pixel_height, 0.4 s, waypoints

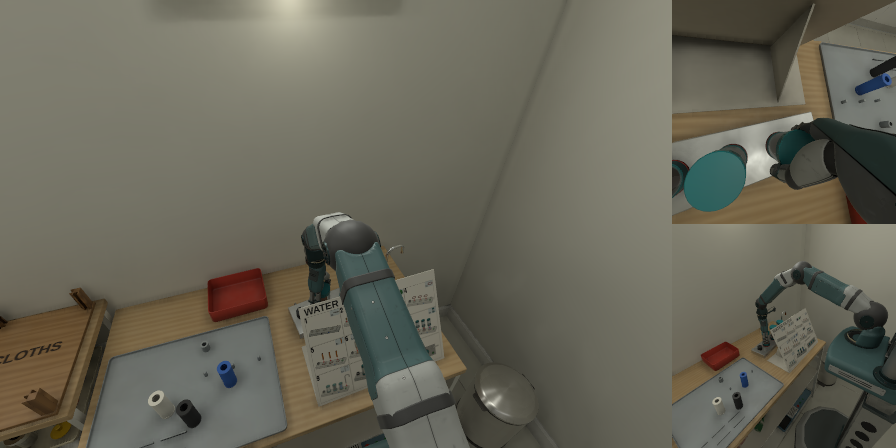R -31 810 680, 30 80 52, -40 60 -69, 69, tips 19 45 123, 23 128 112, 4 130 119. Base. Camera 940, 0 62 78, 100 0 0

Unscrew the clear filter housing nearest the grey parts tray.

R320283130500429500485t501513495i501498502m499498500 B500500500
